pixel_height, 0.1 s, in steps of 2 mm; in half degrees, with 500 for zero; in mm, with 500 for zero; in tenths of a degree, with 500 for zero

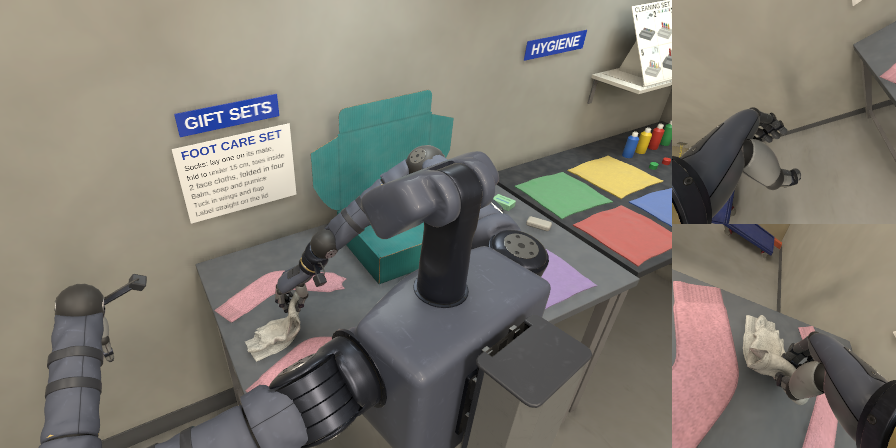R -142 931 916, 7 100 0, -100 7 -5, 4, tips 16 42 122, 21 61 125, 4 61 125, -12 57 122, -28 58 109. L -498 740 640, 0 100 0, 69 0 -72, 60, tips 15 -10 124, 21 -84 126, 4 -85 125, -13 -85 122, -28 -87 109. Base. Camera 1809, -2 58 81, 100 3 0

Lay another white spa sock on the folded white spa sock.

R291306443500500497496t501510495i500490497m500496499r500500499l500500500 L101344535500500500501t500500500i500500500m500500500r500500500l500500500 B500500500
